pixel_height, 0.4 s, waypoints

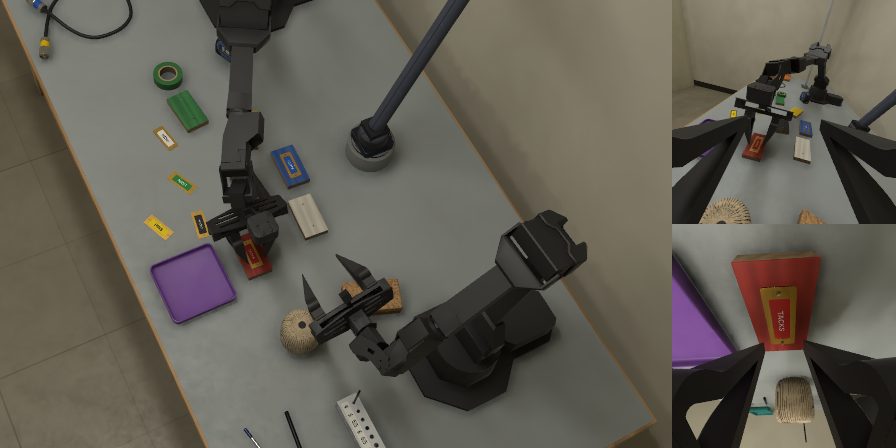R 18 1564 746, 22 87 -44, 89 0 46, 35. L 132 1394 640, -51 16 84, 83 -16 54, 66. Camera 1603, 10 88 46, 99 -11 0

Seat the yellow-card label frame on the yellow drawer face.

R229239058499485499500 L323271209500500500500
